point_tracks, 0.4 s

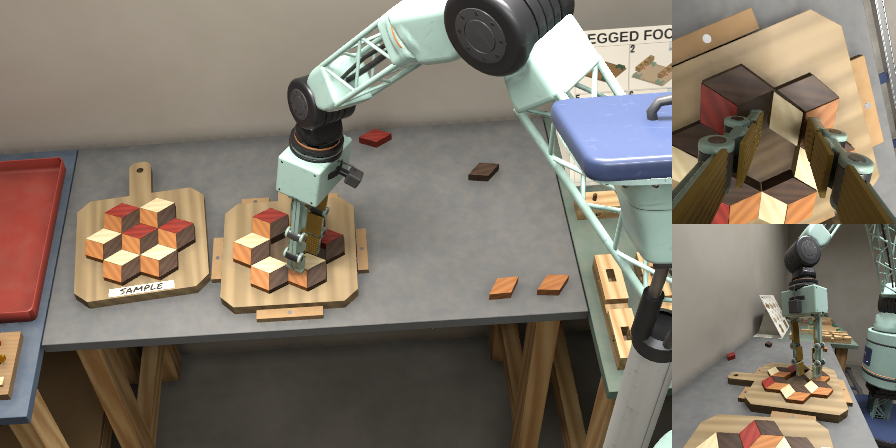R -58 49 1853, -10 74 66, -47 55 -69, 46. Base. Camera 2285, -6 -65 -76
0: (308.9, 199.9, 1.773)
1: (312.0, 239.4, 1.876)
2: (294.1, 260.0, 1.830)
base: (0.000, 0.000, 0.000)

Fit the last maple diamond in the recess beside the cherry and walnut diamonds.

0: (307.7, 204.0, 1.766)
1: (310.9, 243.4, 1.868)
2: (292.9, 264.3, 1.823)
